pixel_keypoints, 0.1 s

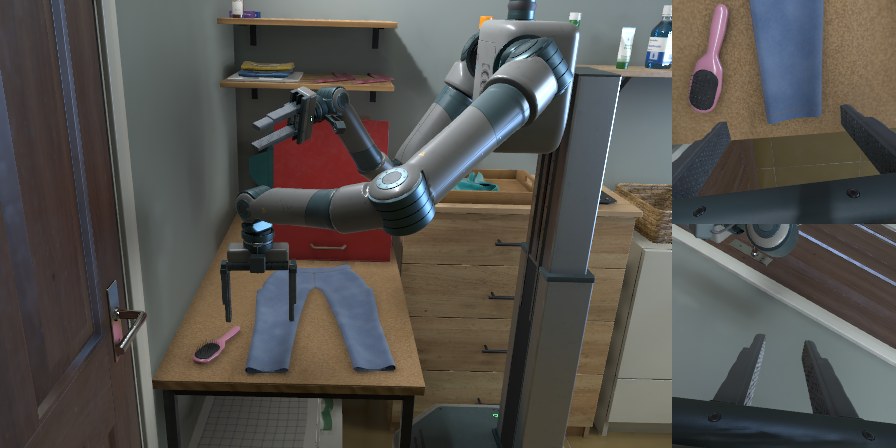R -176 -202 1344, -65 44 -62, 14 -73 -67, 43. L -169 203 1312, -2 94 34, 100 0 6, 128. Base. Camera 1548, 2 -94 -34

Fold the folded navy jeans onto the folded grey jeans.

R460343500422386502423352502 L423560500 B500500500
